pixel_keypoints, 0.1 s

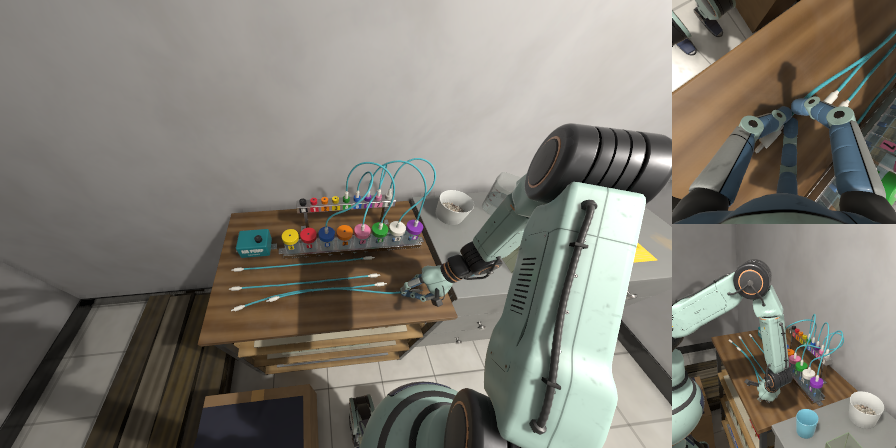R 238 228 760, -55 56 62, -47 -82 33, 9, tips 0 2 146, 16 9 146, -8 15 146. Base. Head -6 50. Camera 1552, 0 -64 -77

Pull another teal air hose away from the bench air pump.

R602580508575607509571599505t500508495i500500500m505486495 B500500500
